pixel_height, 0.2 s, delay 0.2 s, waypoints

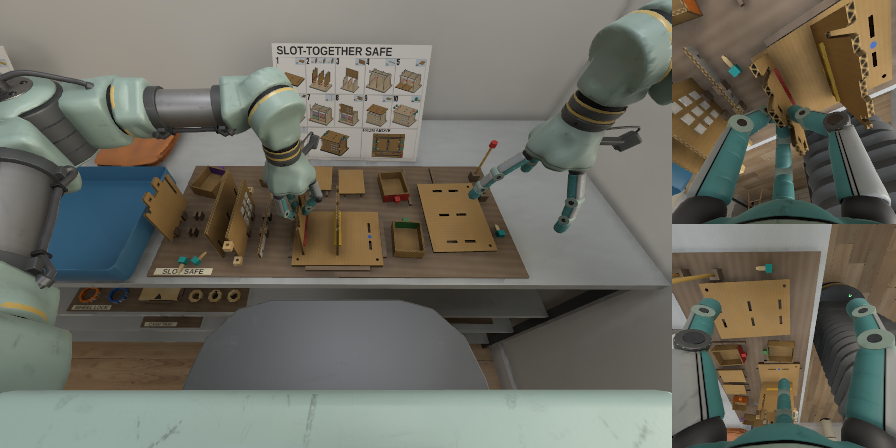R 335 360 323, 0 100 0, -51 0 -86, 142, tips 0 -82 147, 71 41 147, -71 41 147. L -81 442 349, 4 100 1, 100 -4 3, 2, tips 0 13 146, 6 -4 146, -5 -4 145. Base. Head 0 54. Camera 558, 0 82 58, 100 0 0

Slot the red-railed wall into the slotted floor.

R519192198500501500500 L298210114498500501507t500504500i503498500m497498500 B500500500
